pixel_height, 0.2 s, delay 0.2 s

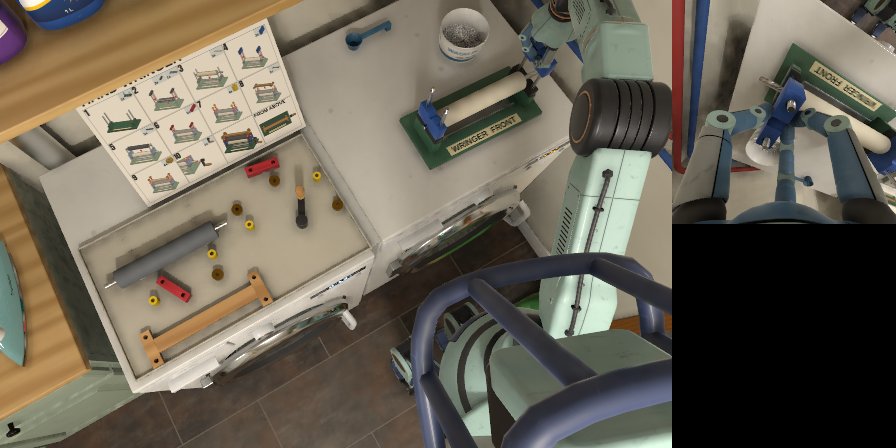R 440 946 669, 8 100 5, -89 9 -45, 14, tips 0 -22 146, 7 9 142, -8 9 142. Base. Camera 1125, 0 96 29, 100 0 0

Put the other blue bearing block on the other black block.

R530067127500500500486t500517492i495489495m506487493 B500500500
